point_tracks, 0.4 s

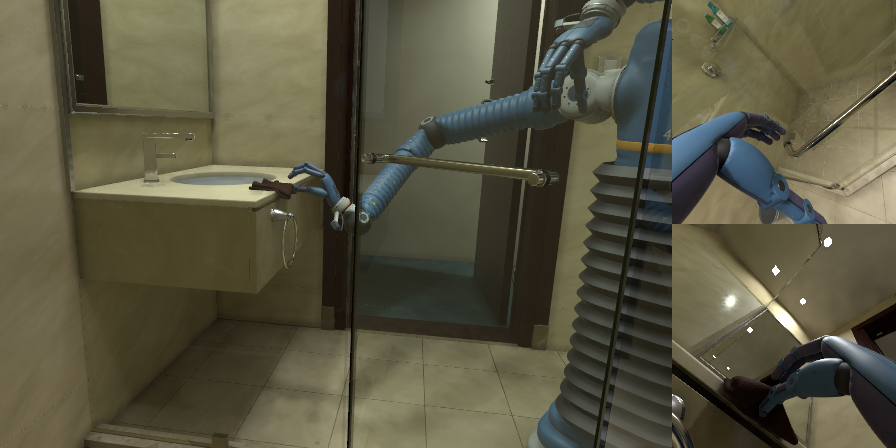R -133 -125 1428, -98 -13 14, 9 -97 -22, 35, tips 15 14 144, 23 62 143, 6 66 142, -10 66 137. L 403 -208 821, -2 98 21, 81 -10 58, 116, tips 15 27 139, 23 -111 142, 6 -111 142, -10 -112 137. Camera 976, 2 -98 -21
0: (329.9, 187.0, 1.411)
1: (291.0, 191.2, 1.434)
2: (292.3, 173.6, 1.422)
3: (0.015, 0.014, 0.144)
4: (0.023, 0.062, 0.143)
5: (0.006, 0.066, 0.142)
6: (-0.010, 0.066, 0.137)
10: (571.7, 33.1, 0.796)
11: (582.4, 106.8, 0.860)
12: (541.6, 103.6, 0.782)
13: (0.015, 0.027, 0.139)
14: (0.023, -0.111, 0.142)
15: (0.006, -0.111, 0.142)
16: (-0.010, -0.112, 0.137)

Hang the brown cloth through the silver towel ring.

0: (329.7, 188.8, 1.413)
1: (291.0, 190.5, 1.434)
2: (291.9, 177.9, 1.426)
3: (0.015, 0.021, 0.144)
4: (0.023, 0.052, 0.143)
5: (0.006, 0.057, 0.142)
6: (-0.010, 0.058, 0.137)
10: (571.8, 33.1, 0.796)
11: (582.4, 106.8, 0.860)
12: (541.6, 103.6, 0.782)
